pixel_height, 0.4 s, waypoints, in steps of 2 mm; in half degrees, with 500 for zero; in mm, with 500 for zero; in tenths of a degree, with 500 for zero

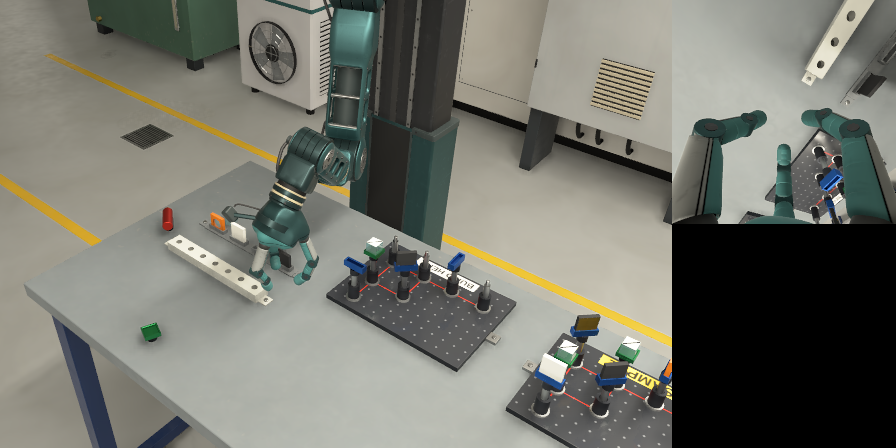R -84 798 941, -3 100 2, 65 1 76, 48, tips 0 -32 152, 28 16 153, -28 16 153. Base. Camera 1768, 1 59 81, 100 -2 0

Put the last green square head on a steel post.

R200296469498526498501t500500500i500500500m499500500 B500500500
